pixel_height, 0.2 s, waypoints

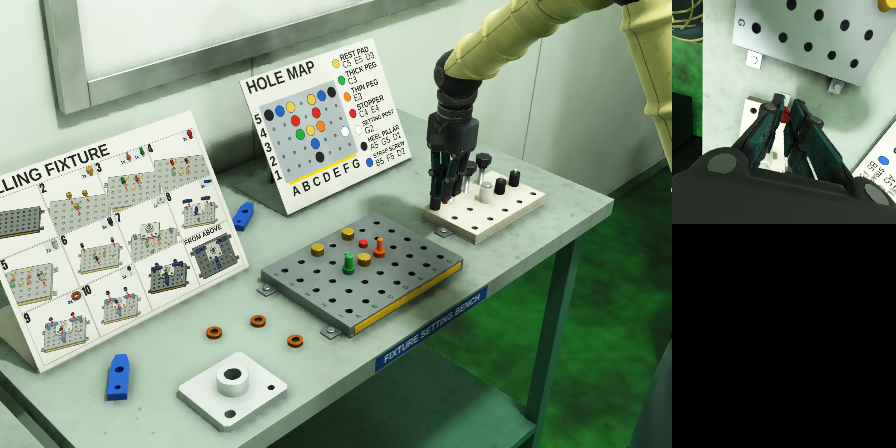R 234 805 1443, 0 100 1, -71 0 70, 12. Camera 913, 2 53 85, 100 -3 0

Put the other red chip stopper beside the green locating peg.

R403199109500501501488
